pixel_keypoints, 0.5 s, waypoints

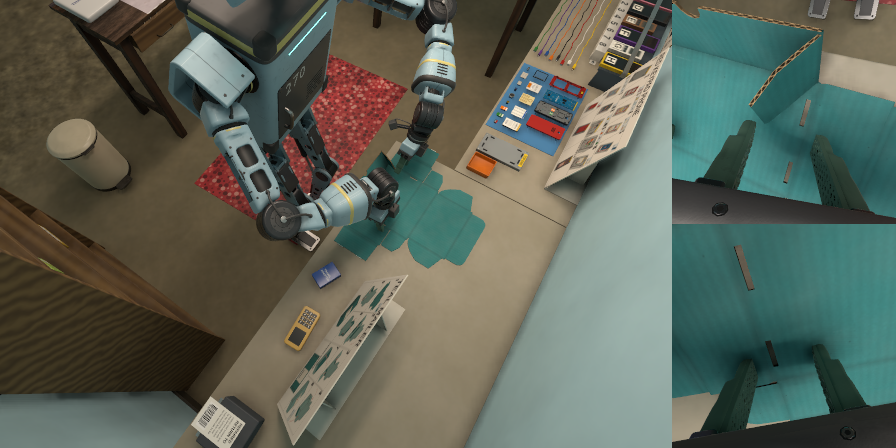R 161 -9 1205, 17 48 86, 57 -76 32, 50. L 222 -196 1254, -23 59 77, 54 -58 61, 50. Base. Camera 1120, -3 -40 -92

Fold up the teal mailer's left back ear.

R545468509542509508553484508 L594378469595404473585426486 B500500500
